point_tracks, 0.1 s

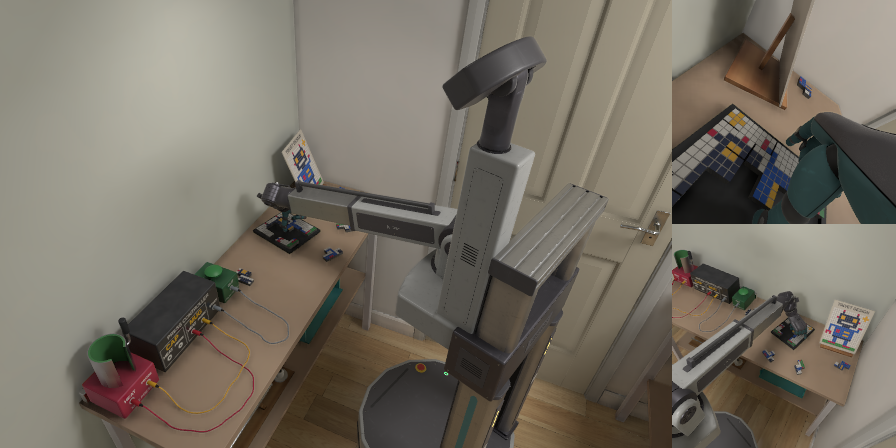R -166 -6 1942, 0 79 62, 64 -48 60, 54, tips 15 -4 122, 16 98 120, 6 34 82, -8 29 72, -18 31 64. Base. Camera 1227, 1 -79 -62
0: (291.6, 196.9, 1.867)
1: (286.8, 226.0, 1.919)
2: (299.8, 217.2, 1.964)
3: (0.015, -0.004, 0.122)
4: (0.016, 0.098, 0.120)
5: (0.006, 0.034, 0.082)
6: (-0.008, 0.029, 0.072)
7: (-0.018, 0.031, 0.064)
base: (0.000, 0.000, 0.000)

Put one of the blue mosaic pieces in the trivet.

0: (291.3, 194.2, 1.857)
1: (286.5, 223.6, 1.909)
2: (299.7, 214.6, 1.954)
4: (0.016, 0.098, 0.121)
5: (0.006, 0.036, 0.086)
6: (-0.008, 0.031, 0.076)
7: (-0.018, 0.032, 0.068)
